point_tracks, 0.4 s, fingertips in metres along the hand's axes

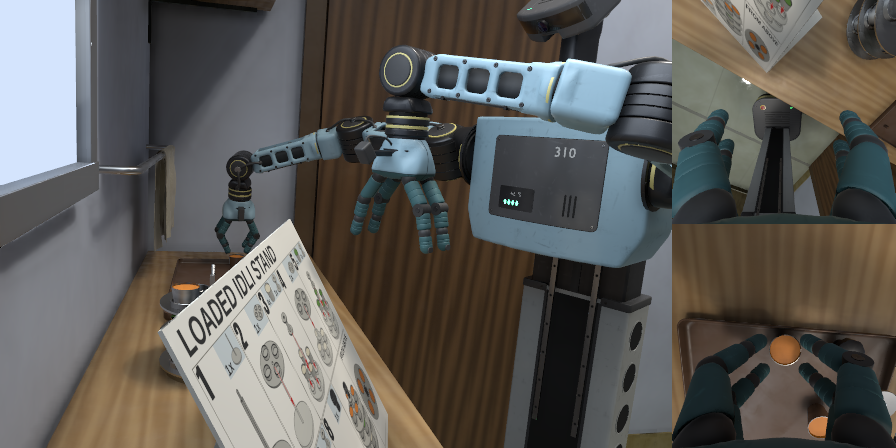R -264 58 1486, -12 93 34, 95 1 31, 33, tips 19 -25 131, 19 25 131, -19 25 131, -19 -24 131. L 88 13 793, -6 98 17, -67 -17 72, 112, tips 19 66 131, 19 -66 131, -19 -66 131, -19 66 131. Base. Camera 386, 7 -98 -17
0: (238.3, 202.2, 1.445)
1: (225.3, 244.9, 1.478)
2: (245.5, 244.9, 1.494)
3 thumb: (0.019, -0.025, 0.131)
4 index: (0.019, 0.025, 0.131)
5 middle: (-0.019, 0.025, 0.131)
6 ring: (-0.019, -0.024, 0.131)
10: (404.4, 147.0, 0.772)
11: (364.3, 224.4, 0.840)
12: (434.2, 241.2, 0.745)
13 thumb: (0.019, 0.066, 0.131)
14 index: (0.019, -0.066, 0.131)
15 middle: (-0.019, -0.066, 0.131)
16 ring: (-0.019, 0.066, 0.131)
base: (0.000, 0.000, 0.000)

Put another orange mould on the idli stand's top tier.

0: (237.5, 207.9, 1.449)
1: (225.8, 250.8, 1.480)
2: (244.0, 250.7, 1.495)
3 thumb: (0.019, -0.021, 0.131)
4 index: (0.019, 0.021, 0.131)
5 middle: (-0.019, 0.020, 0.131)
6 ring: (-0.019, -0.019, 0.131)
10: (404.4, 147.0, 0.773)
11: (364.3, 224.4, 0.840)
12: (434.1, 241.2, 0.745)
